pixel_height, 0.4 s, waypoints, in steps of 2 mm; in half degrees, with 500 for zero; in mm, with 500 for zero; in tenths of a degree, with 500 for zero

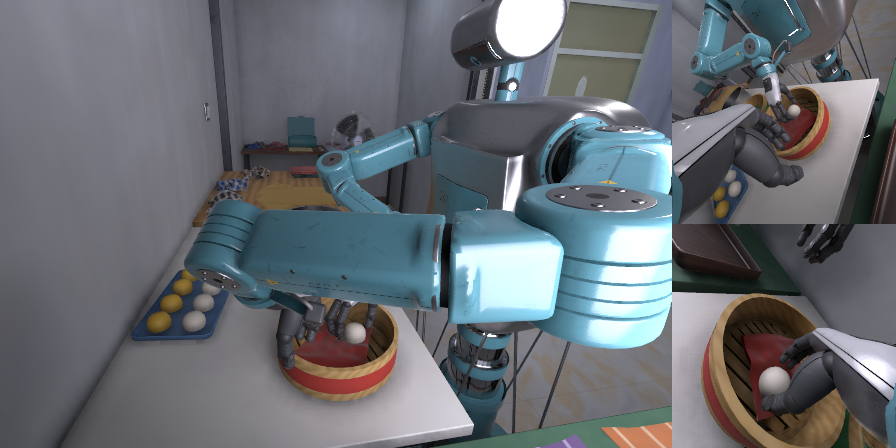R 53 446 560, 0 100 0, -86 0 -51, 57, tips 14 11 125, 21 82 125, 4 83 125. L -43 326 369, 0 100 0, -34 0 -94, 40, tips 15 -20 124, 21 -75 125, 4 -75 125. Base. Camera 1274, 1 36 93, 100 -3 0

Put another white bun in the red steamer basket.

R350307437500500500501t500500500i500500500m500500500 L298344474500500500501t500500500i500500500m500500500 B500500500
